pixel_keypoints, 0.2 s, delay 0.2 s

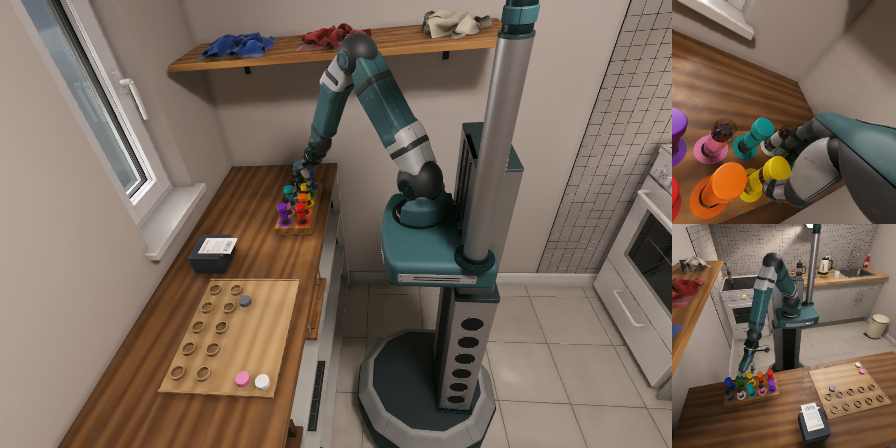R -119 -146 1396, 7 79 61, -62 -44 65, 29, tips 15 23 124, 22 67 126, 4 67 125. Base. Camera 870, -10 -78 -62

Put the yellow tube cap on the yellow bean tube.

R464401503471446506465440500t501509498i500493498m500498500 B500500500
